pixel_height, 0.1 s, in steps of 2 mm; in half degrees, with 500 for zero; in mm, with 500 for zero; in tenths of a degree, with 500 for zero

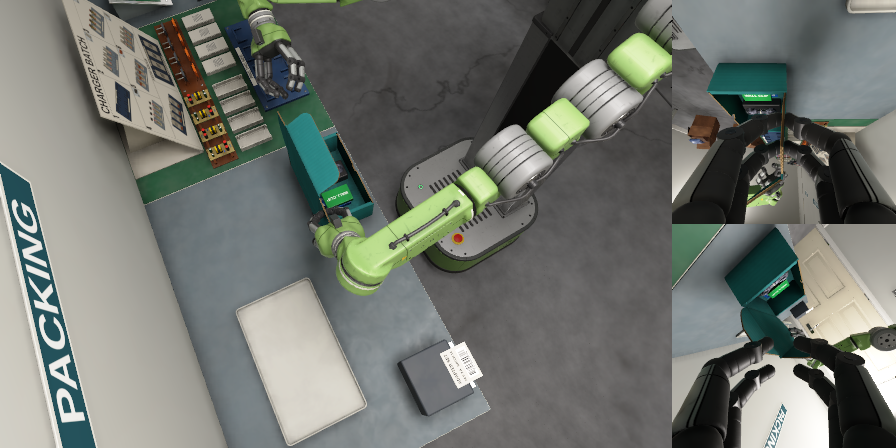R -129 867 668, 34 35 -87, 84 -52 12, 21, tips 18 -18 147, 18 19 146, -18 18 146, -18 -19 147. L -34 906 351, -27 75 61, -92 -2 -39, 0, tips 18 5 145, 18 -7 146, -18 -7 146, -18 5 146. Base. Camera 1886, -1 93 36, 100 2 0

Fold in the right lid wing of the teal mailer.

R280090510512483533501t500500500i500500500m500500500r500500501 L326220490500500500500t500474483i500538472m500538472r500462472 B500500500
